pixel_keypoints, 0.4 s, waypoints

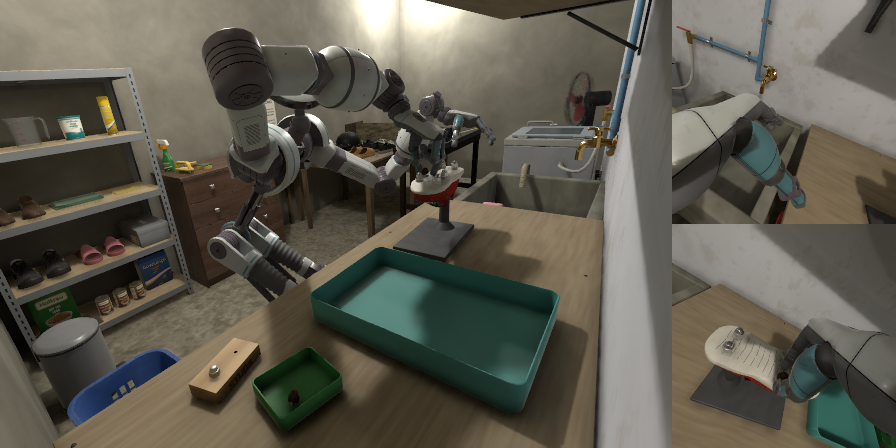R 260 -158 989, 10 91 39, 75 19 -63, 11, tips 23 36 154, 23 79 155, 9 56 82. L 532 -323 1339, 6 90 -43, -99 10 6, 119, tips 21 13 152, 30 -130 154, 6 -130 154. Camera 467, -8 -92 -37

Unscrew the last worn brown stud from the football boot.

R588353504587415510590419493t500500500i501499500m500500504 L628340500
